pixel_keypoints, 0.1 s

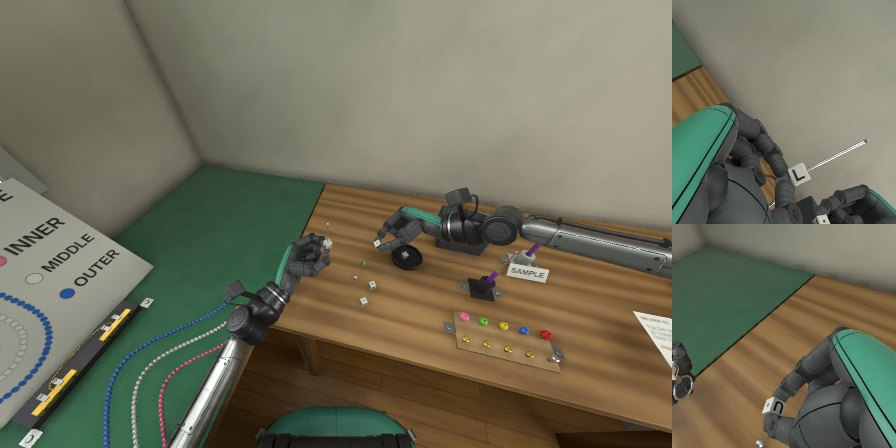R 103 41 503, -70 60 38, -19 -68 71, 3, tips 15 34 125, 16 58 126, 7 45 64, -10 41 58, -22 41 53. L -12 50 492, 95 -32 4, 26 69 -67, 0, tips 18 -37 106, 19 -56 108, 7 -44 67, -10 -42 60, -22 -41 54. Base. Head 0 38. Camera 1281, 0 -69 -72

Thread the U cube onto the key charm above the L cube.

R589471533540515497538508487t501510497i501490497m500500500r500500500l500500500 L442559500t500497498i500503499m500500500r500500500l500500500
